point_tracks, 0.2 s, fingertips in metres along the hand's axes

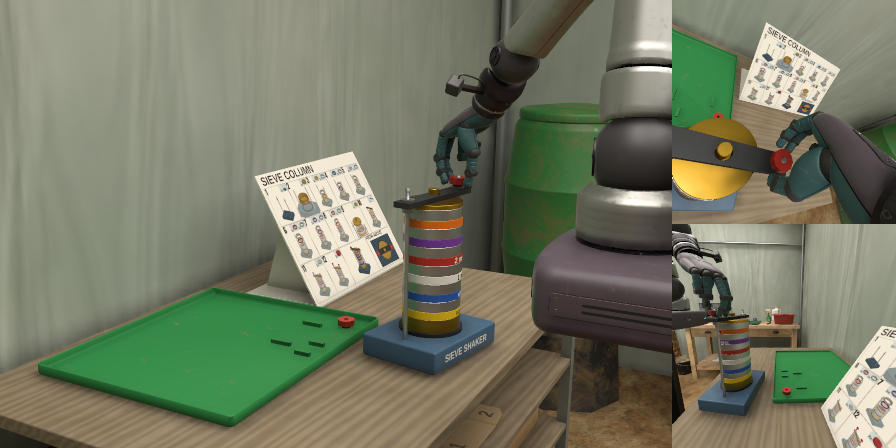R 216 -81 1451, 1 98 22, -53 -18 83, 37, tips 15 21 125, 24 72 125, 7 72 125, -10 40 66, -22 39 60. Base. Camera 551, 0 -97 -23
0: (458.7, 108.9, 1.424)
1: (467.6, 179.3, 1.427)
2: (446.7, 175.0, 1.474)
3 thumb: (0.015, 0.021, 0.125)
4 index: (0.024, 0.072, 0.125)
5 middle: (0.007, 0.072, 0.125)
6 ring: (-0.010, 0.040, 0.066)
7 little: (-0.022, 0.039, 0.060)
base: (0.000, 0.000, 0.000)

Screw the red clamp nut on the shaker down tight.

0: (458.5, 108.2, 1.424)
1: (470.9, 177.9, 1.435)
2: (442.2, 174.8, 1.467)
5 middle: (0.007, 0.073, 0.125)
6 ring: (-0.010, 0.041, 0.065)
7 little: (-0.021, 0.039, 0.060)
